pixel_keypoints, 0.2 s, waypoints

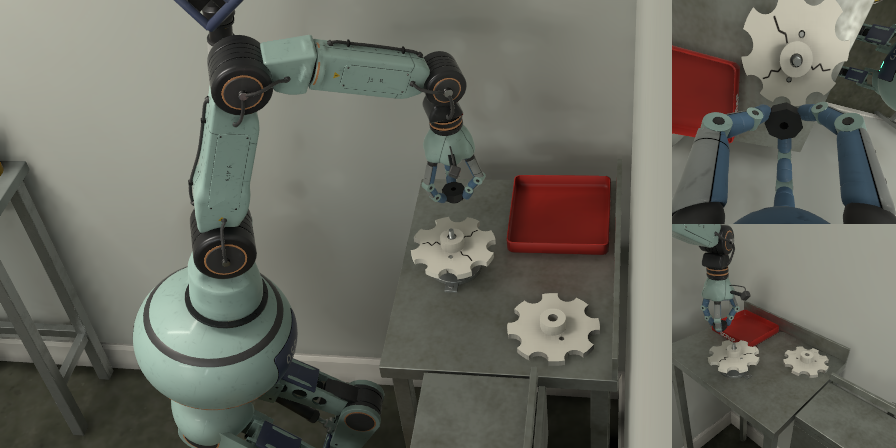R 221 -64 1959, 16 74 66, -88 -20 44, 35, tips 0 -25 146, 22 13 145, -22 13 146. Camera 1425, -16 -73 -66

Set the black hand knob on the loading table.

R614347521628428521611418520t500526486i470480480m530479479
